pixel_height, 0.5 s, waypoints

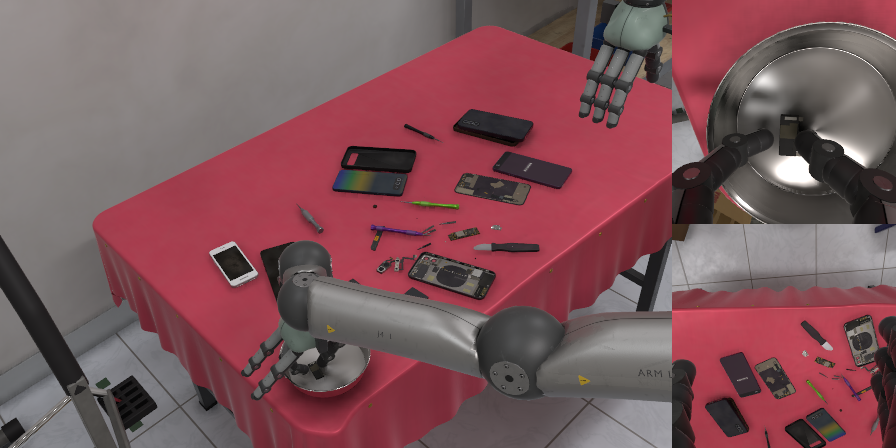R 384 570 934, 0 100 0, -75 0 -66, 126, tips 0 -75 145, 23 74 147, 0 74 147, -23 74 147. L -132 887 712, -9 99 9, 91 4 41, 15, tips 0 17 145, 23 -103 129, 0 -15 146, -23 -103 129. Camera 923, -7 64 76, 99 11 0

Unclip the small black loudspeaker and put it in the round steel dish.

R626091353 L306338096500500500511t500505500i500500500m500494500r500500500
